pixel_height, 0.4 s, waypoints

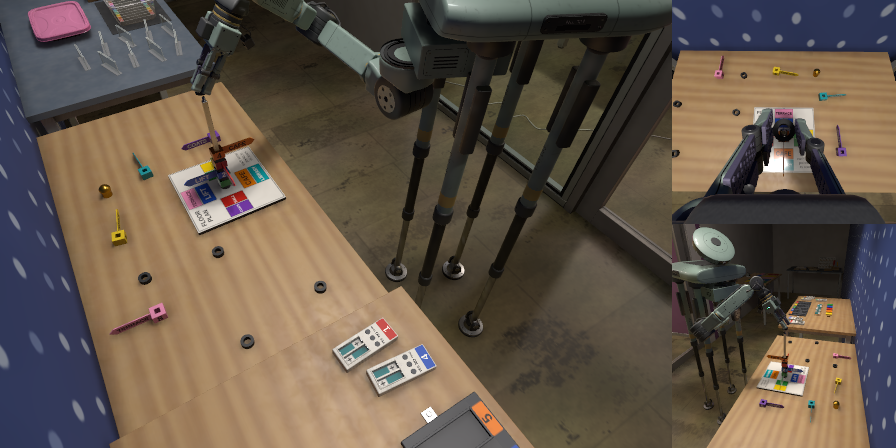R -315 591 947, -49 82 -30, -52 0 85, 28. Base. Camera 944, 0 76 65, 100 0 0

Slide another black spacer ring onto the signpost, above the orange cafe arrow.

R210122236500500500490 B500500500
